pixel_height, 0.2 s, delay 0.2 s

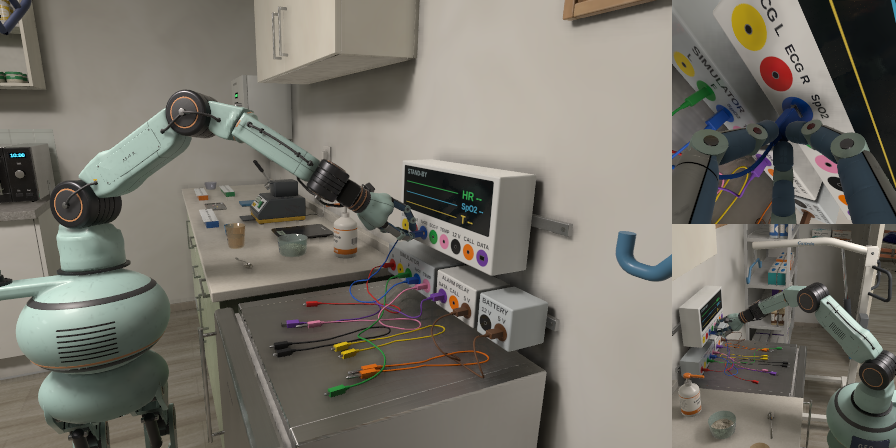R 179 269 1002, 78 54 30, 57 -43 -70, 9, tips 0 -14 146, 9 5 147, -11 6 147. Base. Camera 483, 0 24 97, 100 0 0

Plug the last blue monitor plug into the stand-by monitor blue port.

R409229215500500500491t500508498i494496496m505497496 B500500500
